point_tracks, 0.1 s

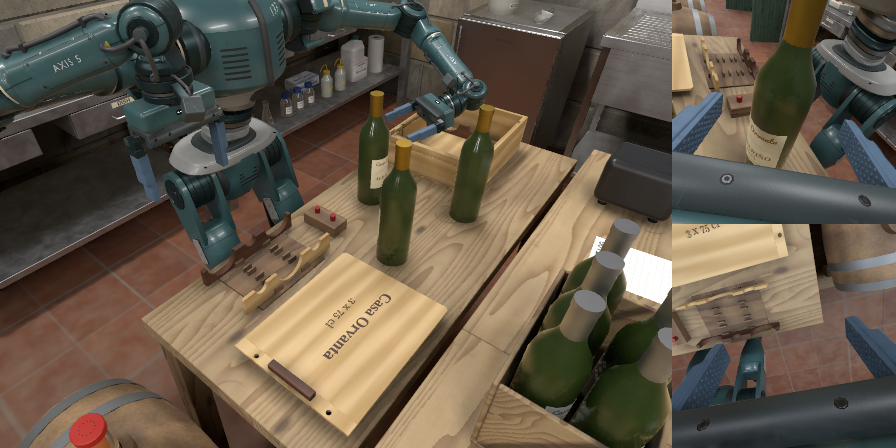R -216 -74 669, 1 78 63, -64 49 -59, 110. L 161 -242 1137, -90 41 -11, -36 -60 72, 110. Base. Camera 1537, 0 -77 -63
0: (168.1, 94.7, 0.594)
1: (222.5, 154.9, 0.708)
2: (148.5, 192.5, 0.631)
10: (441.8, 107.4, 1.150)
11: (388.1, 114.9, 1.184)
12: (412.0, 138.0, 1.090)
base: (0.000, 0.000, 0.000)

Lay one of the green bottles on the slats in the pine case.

0: (168.4, 94.8, 0.594)
1: (222.6, 155.0, 0.708)
2: (148.7, 192.5, 0.631)
10: (437.5, 118.3, 1.166)
11: (384.6, 125.4, 1.201)
12: (407.9, 149.0, 1.107)
